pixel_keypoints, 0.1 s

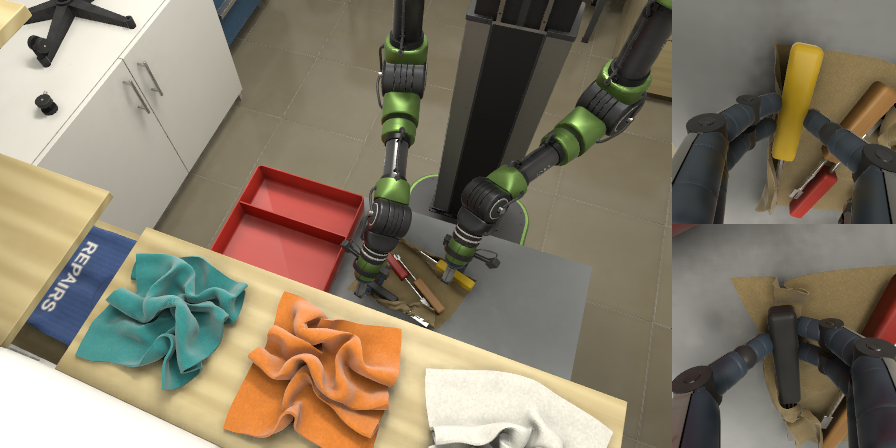R 87 146 1232, 8 48 88, 60 -72 34, 16, tips 0 -17 144, 12 17 146, -12 17 146. L 285 110 1210, 8 48 87, -58 74 -35, 17, tips 0 23 145, 12 -9 147, -12 -13 148. Base. Camera 1183, -8 -48 -88

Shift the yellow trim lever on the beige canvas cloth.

R534558500532593502537582498t500520491i500484494m500484494 L626531516616569517621559512t500478491i500518492m500520490 B500500500
